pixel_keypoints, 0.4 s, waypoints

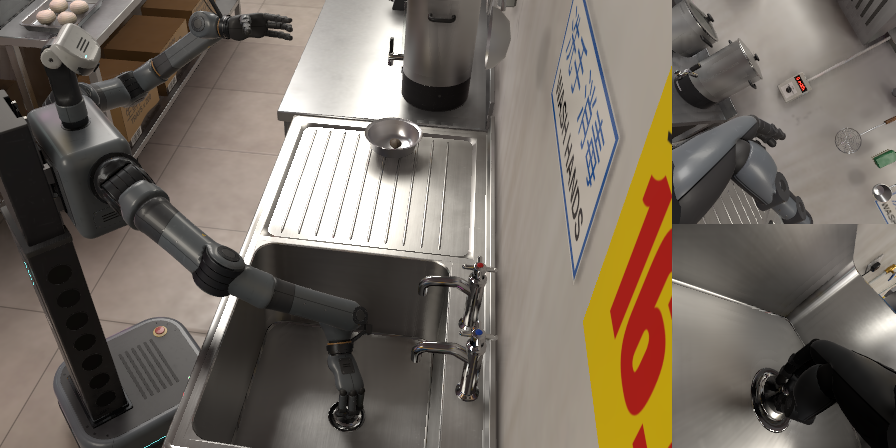R 29 446 1693, -13 88 45, 34 47 -82, 12, tips 14 35 122, 25 64 125, 6 65 125, -14 58 121. L -179 -519 1843, 51 42 -75, -86 27 -44, 96, tips 17 13 122, 29 -106 123, 6 -107 125, -18 -107 121. Camera 2089, 0 -75 -66

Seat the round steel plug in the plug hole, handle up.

R517718504508771502512781505t500500501i500499500m500500500r500500500 L414194499413212499452203499
